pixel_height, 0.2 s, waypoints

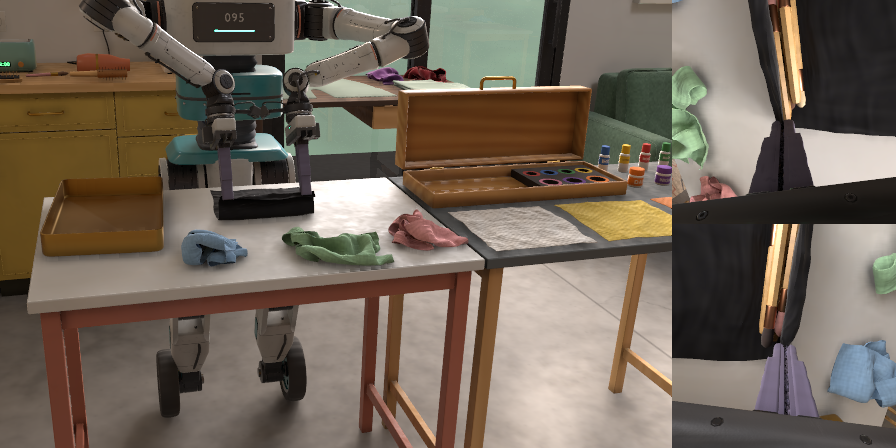R -232 562 1691, 12 91 -40, 24 -42 -87, 2. L -55 561 1743, 12 91 -40, -24 42 88, 2. Base. Camera 618, 1 35 94, 100 -3 0

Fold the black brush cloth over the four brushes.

R226194054494500498499 L304189054494500498501 B500500500
